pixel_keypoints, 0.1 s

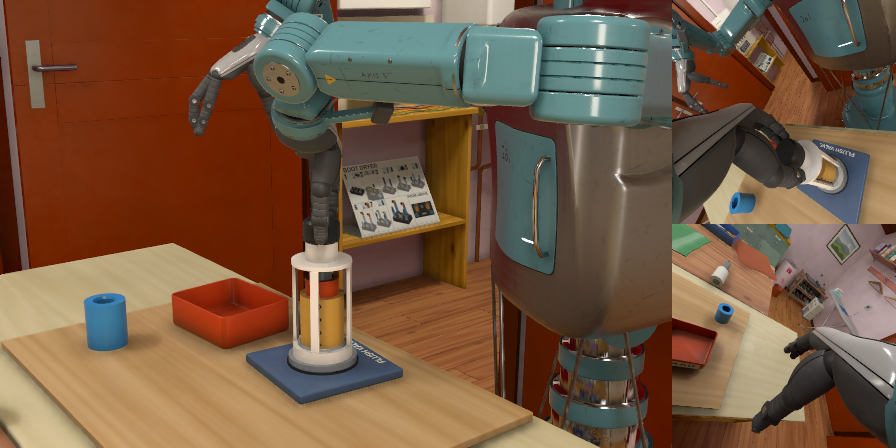R -147 -148 1314, 1 97 25, -98 6 -21, 96, tips 15 -12 123, 21 106 124, 4 106 125. L -15 0 1003, 1 97 25, -6 25 -97, 50, tips 15 -14 124, 21 -79 125, 5 -80 125. Base. Camera 447, -1 -97 -25

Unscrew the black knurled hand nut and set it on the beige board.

R399232500 L485345500468510504503489497t500500500i500500500m500500500
